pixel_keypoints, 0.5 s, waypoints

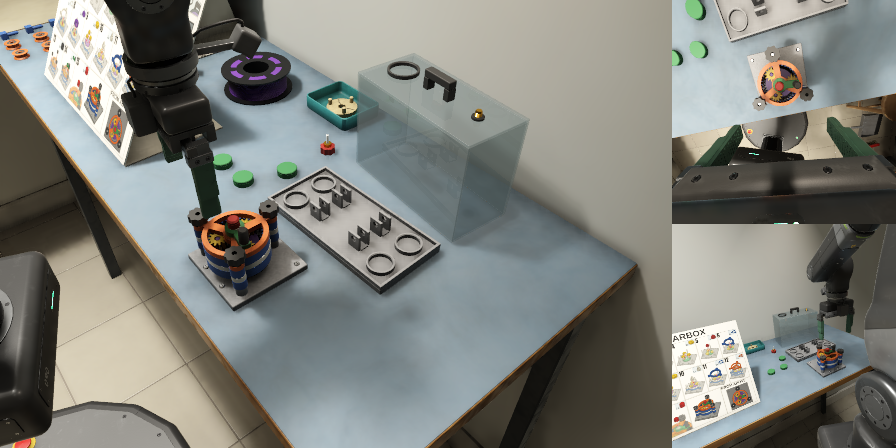R -167 -54 631, 2 73 68, 52 57 -63, 110. Base. Camera 567, -1 -73 -68

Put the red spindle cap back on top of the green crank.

R328282493326388489379469499 B500500500
